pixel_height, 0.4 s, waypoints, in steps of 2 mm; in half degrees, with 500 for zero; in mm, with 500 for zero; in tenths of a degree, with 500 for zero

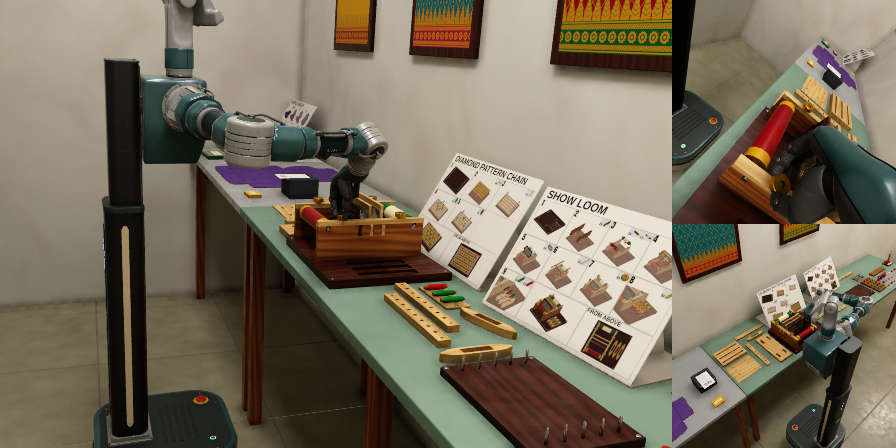R 32 406 1687, -1 100 0, -38 0 93, 17, tips 12 27 124, 24 56 125, 5 61 126, -10 43 56, -22 42 51. Base. Camera 1348, 1 25 97, 100 -5 0

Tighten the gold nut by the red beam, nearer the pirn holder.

R341212471500508499485t510531489i496485493m500482491r500500500l500500500 B500499500
